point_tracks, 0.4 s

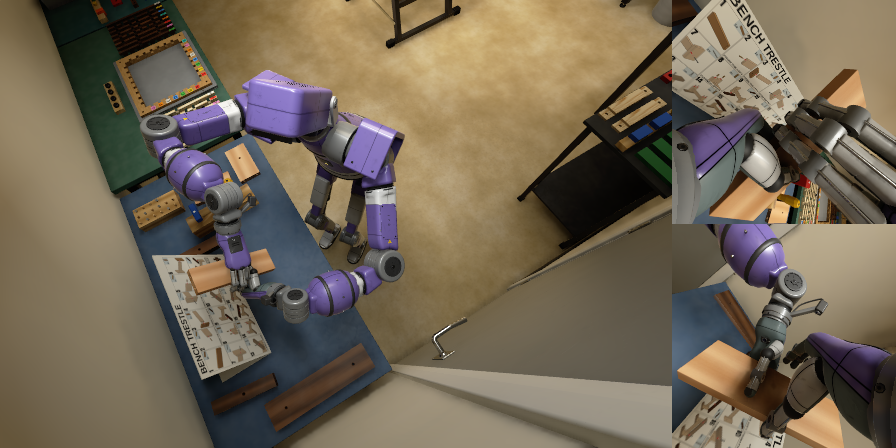R -279 125 969, -38 56 74, 51 79 -34, 90, tips 15 -6 125, 21 98 126, 4 98 125, -13 99 121. L -276 119 1021, -50 -80 33, 64 -60 -49, 13, tips 19 -25 124, 21 -54 127, 6 -52 125, -12 -48 121. Base. Camera 2111, -6 -36 -93
0: (241.5, 246.2, 0.881)
1: (225.4, 252.3, 0.988)
2: (242.0, 285.5, 0.951)
3: (0.015, -0.006, 0.125)
4: (0.021, 0.098, 0.126)
5: (0.004, 0.098, 0.125)
6: (-0.013, 0.099, 0.121)
10: (257.1, 300.4, 0.981)
11: (242.4, 261.0, 1.013)
12: (236.7, 267.1, 1.029)
13: (0.019, -0.025, 0.124)
14: (0.021, -0.054, 0.127)
15: (0.006, -0.052, 0.125)
16: (-0.012, -0.048, 0.121)
base: (0.000, 0.000, 0.000)

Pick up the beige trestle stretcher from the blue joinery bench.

0: (242.5, 243.2, 0.871)
1: (226.2, 249.9, 0.977)
2: (242.7, 282.9, 0.941)
3: (0.015, -0.005, 0.124)
4: (0.021, 0.099, 0.126)
6: (-0.013, 0.099, 0.122)
10: (257.2, 300.5, 0.981)
11: (241.4, 262.3, 1.016)
12: (237.8, 266.1, 1.026)
13: (0.018, -0.073, 0.100)
14: (0.018, -0.021, 0.108)
15: (0.005, -0.039, 0.118)
16: (-0.011, -0.043, 0.118)
